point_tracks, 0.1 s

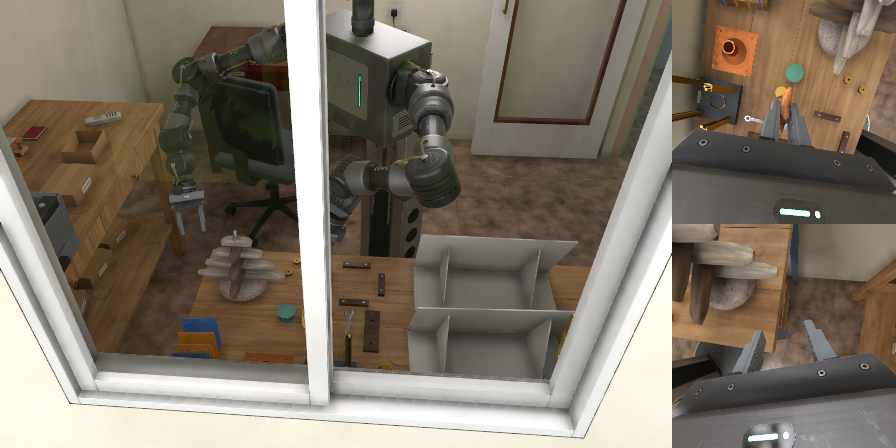R -454 17 1873, 15 98 12, -97 17 -19, 55. L -56 87 1575, -37 77 52, 7 -54 84, 11. Base. Camera 1323, -1 -77 -64
0: (185.1, 191.1, 1.858)
1: (203.8, 226.4, 1.880)
2: (180.0, 230.5, 1.866)
10: (330.4, 220.8, 1.513)
11: (314.5, 252.0, 1.588)
12: (313.4, 258.9, 1.562)
base: (0.000, 0.000, 0.000)

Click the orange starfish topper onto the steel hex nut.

10: (314.7, 205.2, 1.520)
11: (298.0, 238.3, 1.588)
12: (297.1, 242.4, 1.571)
